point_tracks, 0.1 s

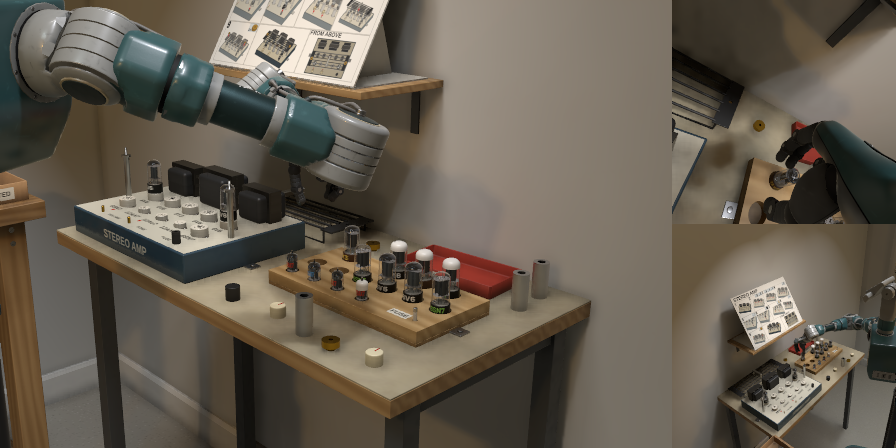R -36 -52 1539, 1 97 26, 89 -13 45, 42, tips 15 18 124, 23 75 125, 6 75 125, -10 41 66, -21 39 59. Base. Camera 1361, 1 -95 -31
0: (313.7, 127.3, 1.508)
1: (299.3, 195.9, 1.526)
2: (330.1, 192.0, 1.553)
3: (0.015, 0.018, 0.124)
4: (0.023, 0.075, 0.125)
5: (0.006, 0.075, 0.125)
6: (-0.010, 0.041, 0.066)
7: (-0.021, 0.039, 0.059)
base: (0.000, 0.000, 0.000)

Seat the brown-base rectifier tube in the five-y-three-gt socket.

0: (330.6, 135.3, 1.497)
1: (314.5, 203.4, 1.520)
2: (347.0, 200.5, 1.539)
6: (-0.010, 0.040, 0.065)
